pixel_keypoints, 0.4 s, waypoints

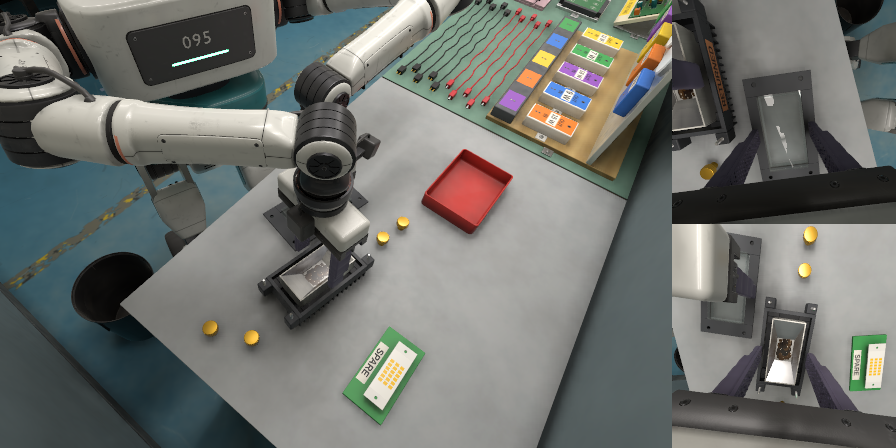R -28 58 600, -7 55 83, 65 66 -38, 72. L -37 -40 732, -7 55 84, -65 -66 37, 80. Base. Camera 613, 7 -55 -84

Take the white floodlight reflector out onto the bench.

R484497515464530513500589514 L482405500464444500497493500 B500500500
